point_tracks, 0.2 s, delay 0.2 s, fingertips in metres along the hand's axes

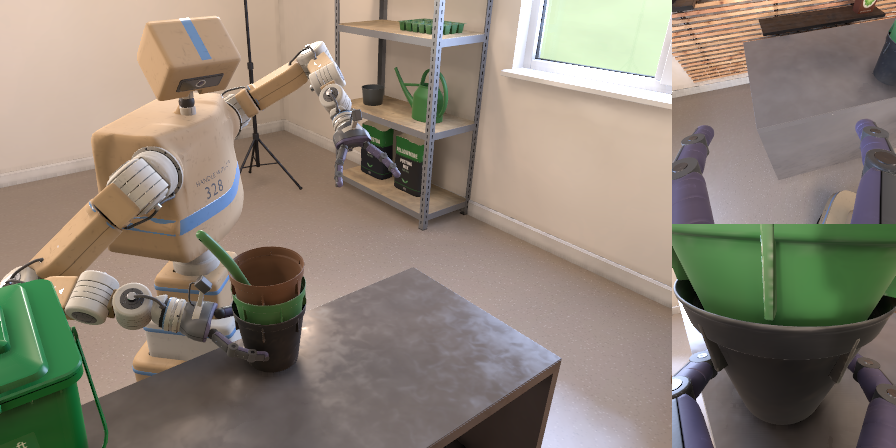R -130 199 973, 97 23 12, 1 45 -89, 105, tips 0 -61 146, 0 60 146. L 75 -110 1249, 32 85 -42, -92 18 -35, 126, tips 0 75 146, 0 -74 147. Camera 667, -1 -89 -45
0: (197.7, 318.9, 0.958)
1: (267.2, 311.8, 1.029)
2: (259.6, 355.3, 0.917)
3 thumb: (0.000, -0.061, 0.146)
4 index: (0.000, 0.060, 0.146)
10: (349.8, 135.7, 1.300)
11: (338.2, 180.5, 1.224)
12: (394.6, 171.3, 1.274)
13 thumb: (0.000, 0.075, 0.146)
14 index: (0.000, -0.074, 0.147)

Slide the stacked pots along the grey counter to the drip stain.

0: (197.6, 319.0, 0.958)
1: (267.7, 308.7, 1.038)
2: (258.7, 359.7, 0.907)
3 thumb: (0.000, -0.076, 0.146)
4 index: (0.000, 0.075, 0.147)
10: (349.8, 135.7, 1.300)
11: (338.3, 180.5, 1.224)
12: (394.7, 171.2, 1.274)
